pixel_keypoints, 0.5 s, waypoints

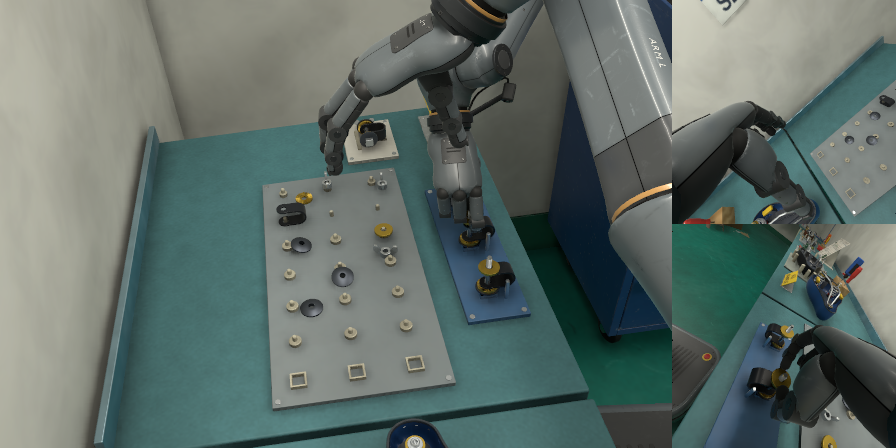R 198 -7 1033, 15 74 65, -7 67 -74, 12, tips 17 26 108, 26 65 110, 6 44 65, -13 42 58. L 59 -82 665, 9 74 66, 100 -6 -7, 96, tips 17 13 122, 29 -106 123, 6 -107 125, -18 -107 121. Camera 753, -8 -74 -66

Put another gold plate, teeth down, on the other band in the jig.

R627403505629491501630504510t500502499i499495498m500500500r500499501 L556199500
